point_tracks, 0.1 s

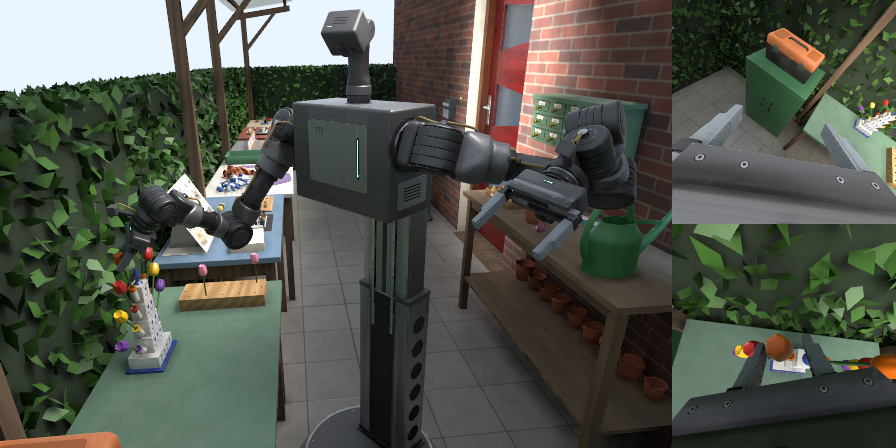R -595 101 1216, -60 76 27, -36 -56 75, 50. L 278 18 708, -73 66 -18, -52 -38 76, 110. Base. Camera 890, -2 -94 -35
0: (140.9, 227.0, 1.183)
1: (120.3, 267.5, 1.190)
2: (120.4, 252.0, 1.242)
10: (555.2, 186.2, 0.729)
11: (476.2, 218.9, 0.757)
12: (542.9, 251.4, 0.658)
base: (0.000, 0.000, 0.000)

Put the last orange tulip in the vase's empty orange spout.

0: (145.3, 218.7, 1.175)
1: (124.3, 259.6, 1.181)
2: (124.4, 244.6, 1.233)
10: (555.4, 186.3, 0.729)
11: (476.4, 219.0, 0.757)
12: (543.1, 251.5, 0.658)
